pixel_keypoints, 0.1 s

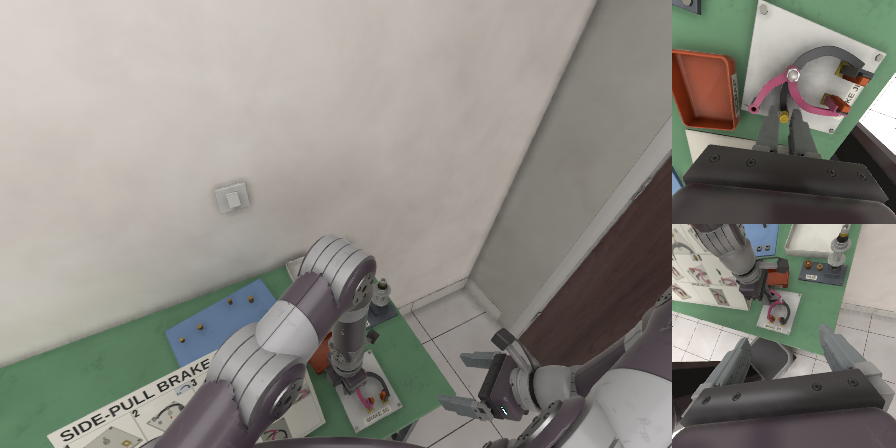R 236 301 627, -55 29 79, 62 -49 61, 94. L 25 404 824, 0 72 69, 55 58 -60, 18. Base. Camera 909, 0 -72 -70

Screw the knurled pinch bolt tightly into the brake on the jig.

R682741500609768500632699500 L510707500511741506507731493 B500500500
